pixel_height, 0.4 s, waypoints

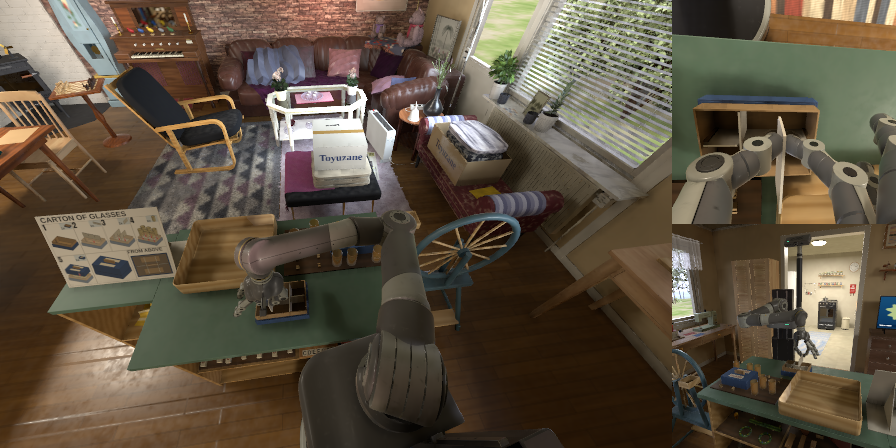R -223 783 337, -10 100 0, -99 -10 -13, 0, tips 0 -12 175, 30 99 175, 0 8 177, -30 95 176. Base. Camera 914, 0 75 66, 100 0 0

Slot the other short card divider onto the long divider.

R268300132499501500500t500514494i500500500m500478489r500500500 B500500500
